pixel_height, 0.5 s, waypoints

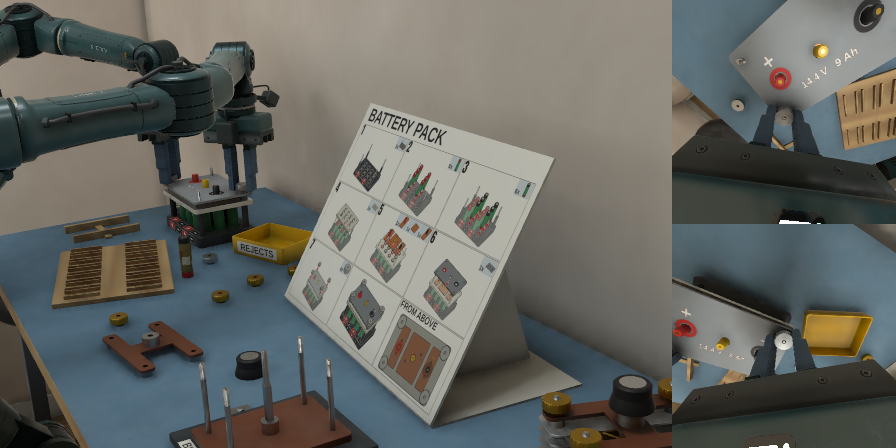R -181 387 1518, 0 100 -1, 91 0 -42, 23. L -322 387 1609, 0 100 0, -34 0 -94, 24. Base. Camera 485, -2 29 96, 100 5 0

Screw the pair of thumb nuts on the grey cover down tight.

R242182098500640499477 L169174098500640500476 B500500500
